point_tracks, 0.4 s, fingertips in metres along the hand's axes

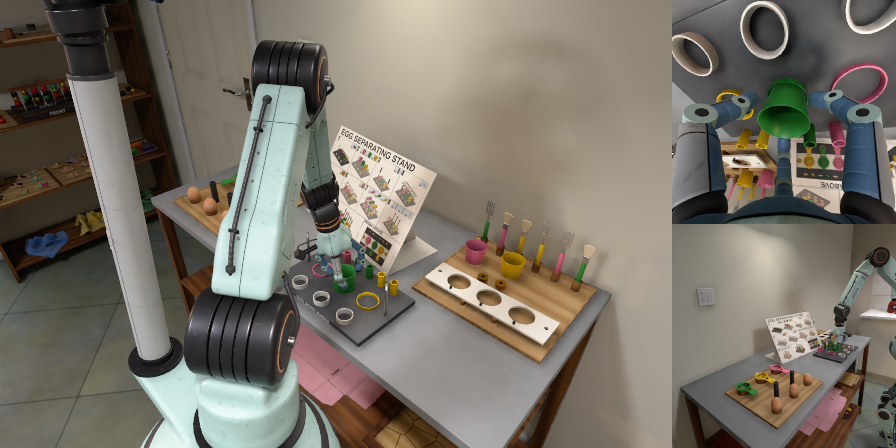R 21 126 1104, 25 81 53, 4 -56 83, 65, tips 0 -41 146, 36 20 146, -35 20 146. Base. Camera 1596, -2 -83 -55
0: (331.1, 235.2, 1.040)
1: (342.7, 284.3, 1.069)
2: (343.7, 262.3, 1.139)
3 thumb: (0.000, -0.041, 0.146)
4 index: (0.036, 0.020, 0.146)
5 middle: (-0.035, 0.020, 0.146)
base: (0.000, 0.000, 0.000)

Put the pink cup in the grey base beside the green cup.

0: (330.9, 228.2, 1.029)
1: (342.6, 278.1, 1.057)
2: (343.6, 256.1, 1.129)
3 thumb: (0.000, -0.042, 0.146)
4 index: (0.036, 0.021, 0.146)
5 middle: (-0.036, 0.021, 0.146)
